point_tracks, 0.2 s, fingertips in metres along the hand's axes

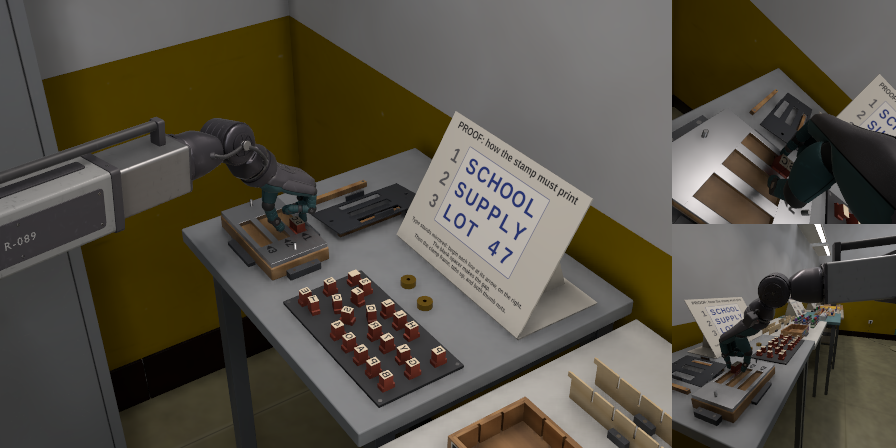R -77 -7 1644, 4 83 56, 83 -34 44, 12, tips 15 26 122, 15 71 123, 6 35 84, -9 31 77, -18 32 69. Base. Camera 963, -4 -83 -56
0: (285.7, 159.3, 1.576)
1: (282.4, 222.1, 1.637)
2: (298.2, 215.9, 1.651)
3 thumb: (0.015, 0.026, 0.122)
4 index: (0.015, 0.071, 0.123)
5 middle: (0.006, 0.035, 0.084)
6 ring: (-0.009, 0.031, 0.077)
7 little: (-0.018, 0.032, 0.069)
base: (0.000, 0.000, 0.000)

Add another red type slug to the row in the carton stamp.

0: (285.6, 157.3, 1.574)
1: (282.1, 220.4, 1.634)
2: (298.3, 214.0, 1.649)
3 thumb: (0.015, 0.025, 0.122)
4 index: (0.015, 0.070, 0.123)
5 middle: (0.006, 0.035, 0.086)
7 little: (-0.018, 0.033, 0.070)
